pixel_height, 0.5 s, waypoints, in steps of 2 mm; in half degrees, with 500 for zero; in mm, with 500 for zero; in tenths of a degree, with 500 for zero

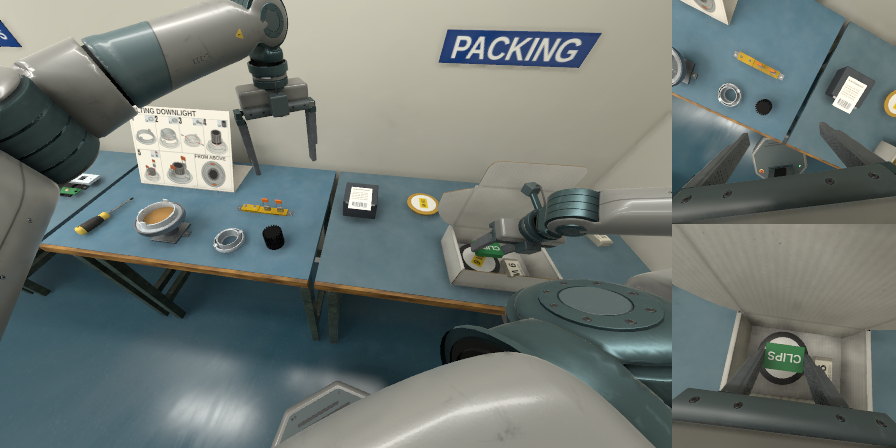R 435 529 388, 5 93 37, 99 0 -14, 69. L -122 307 485, 0 100 0, 90 0 43, 128. Base. Camera 1410, 0 74 67, 100 0 0

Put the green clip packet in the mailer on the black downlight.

R481256418500500500498 L285160552 B500500500
